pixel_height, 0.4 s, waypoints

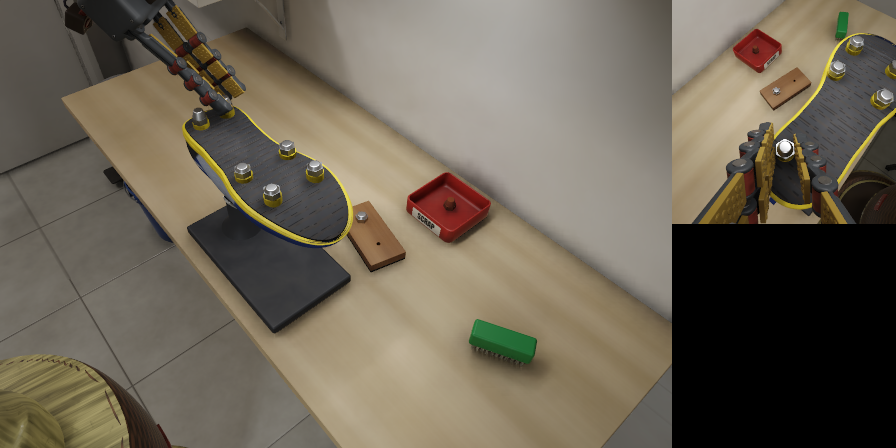R -152 386 564, 58 81 -10, -15 -1 -99, 20. Camera 632, 0 75 66, 100 1 0

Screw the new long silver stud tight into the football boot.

R218094246501444500507
